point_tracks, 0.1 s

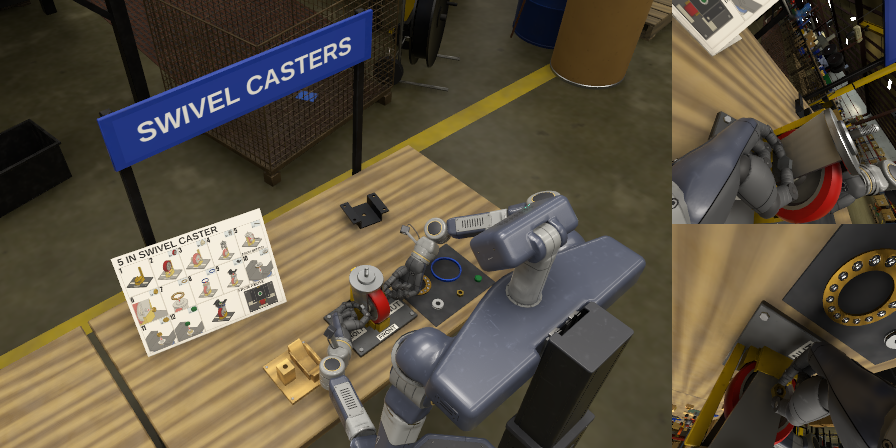R 140 199 1747, -78 46 -43, 13 78 61, 6, tips 14 32 124, 15 61 126, 7 44 67, -9 40 59, -21 39 53. L 79 235 1715, 78 -46 43, 60 34 -72, 7, tips 18 -31 107, 19 -61 108, 6 -45 63, -10 -43 56, -22 -42 51. Base. Camera 1472, -1 -70 -72
0: (413.7, 271.3, 1.798)
1: (383.3, 288.9, 1.739)
2: (384.0, 295.3, 1.755)
3: (0.014, 0.032, 0.124)
4: (0.015, 0.061, 0.126)
5: (0.007, 0.044, 0.067)
6: (-0.009, 0.040, 0.059)
7: (-0.021, 0.039, 0.053)
10: (329.9, 329.1, 1.663)
11: (366.1, 308.5, 1.706)
12: (360.1, 304.3, 1.725)
13: (0.018, -0.031, 0.107)
14: (0.019, -0.061, 0.108)
15: (0.006, -0.045, 0.063)
16: (-0.010, -0.043, 0.056)
17: (-0.022, -0.042, 0.051)
base: (0.000, 0.000, 0.000)

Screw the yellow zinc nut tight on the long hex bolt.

0: (413.6, 271.0, 1.798)
1: (382.0, 288.5, 1.744)
2: (384.7, 294.5, 1.749)
3: (0.017, 0.045, 0.120)
4: (0.017, 0.049, 0.122)
5: (0.007, 0.044, 0.065)
6: (-0.009, 0.041, 0.057)
7: (-0.020, 0.040, 0.052)
10: (330.1, 328.9, 1.664)
11: (365.6, 307.8, 1.708)
12: (361.1, 304.7, 1.723)
13: (0.018, -0.036, 0.104)
14: (0.019, -0.054, 0.104)
16: (-0.011, -0.042, 0.057)
